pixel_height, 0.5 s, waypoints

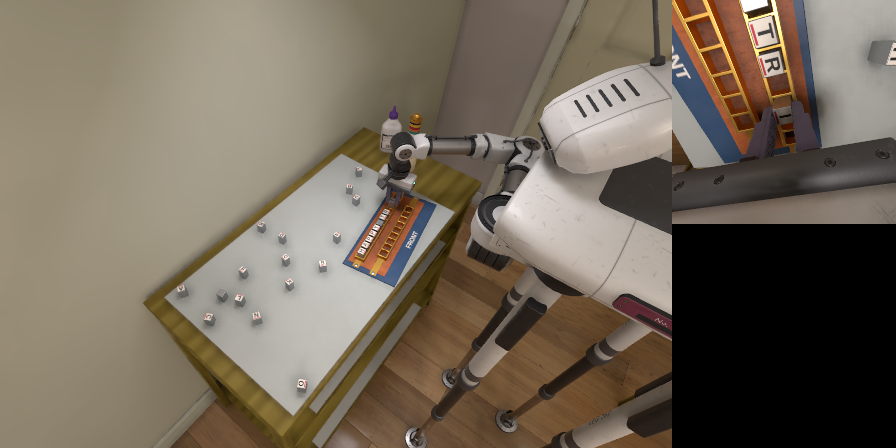R 200 909 879, 0 100 0, -88 0 48, 19. Base. Camera 967, 1 76 65, 100 -1 0

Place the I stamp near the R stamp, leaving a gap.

R392201050500500500514 B500500500
